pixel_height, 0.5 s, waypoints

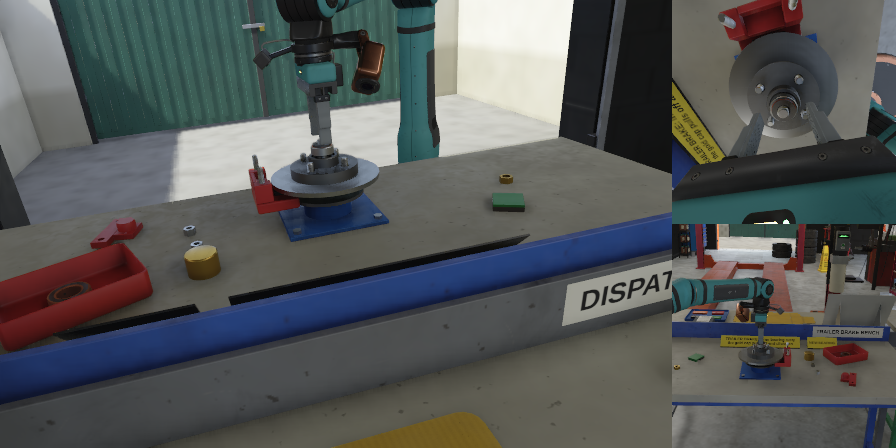R -45 213 852, 0 100 0, -25 0 97, 60. Camera 371, -3 42 91, 100 8 0

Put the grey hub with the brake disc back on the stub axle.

R319129163499500500460
